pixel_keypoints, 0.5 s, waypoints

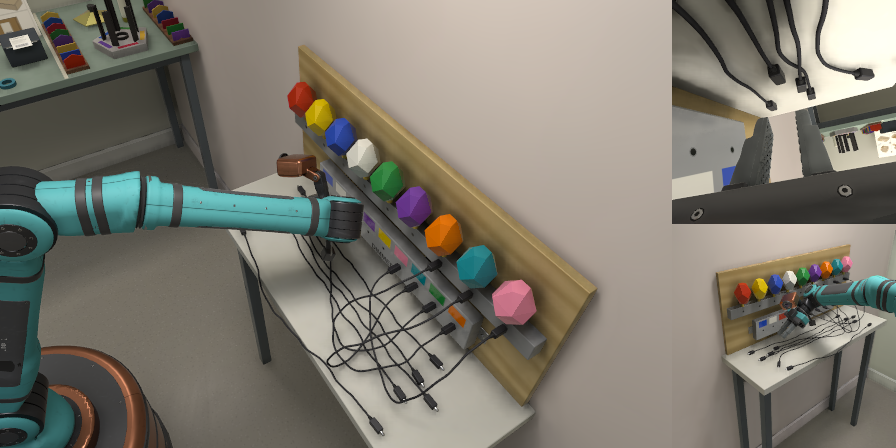R -62 -31 1231, -32 -9 94, -92 29 -28, 22. Camera 1761, 0 -69 -72

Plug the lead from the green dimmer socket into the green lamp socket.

R490499549479490543464499541
